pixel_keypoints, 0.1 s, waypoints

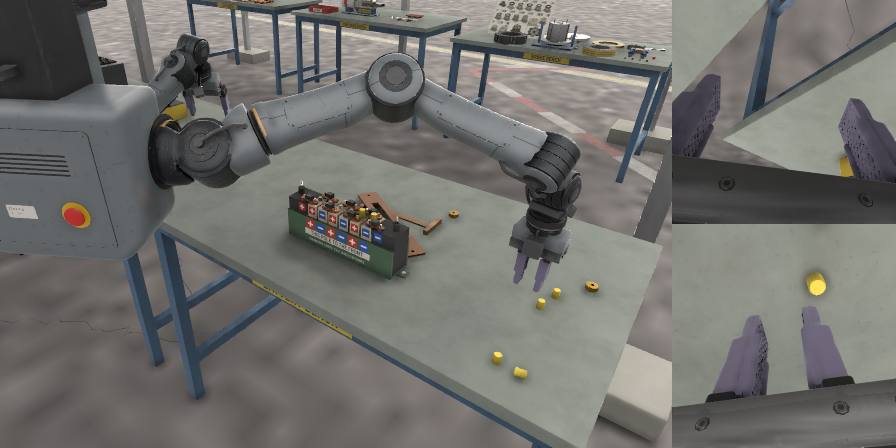R 383 111 965, -2 86 52, 78 34 -53, 29. L -385 -347 1483, 1 61 79, -100 -3 4, 94. Base. Camera 660, 1 -85 -52

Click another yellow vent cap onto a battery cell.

R720520495693588495718603495 L365280500356329500392330500 B500500500
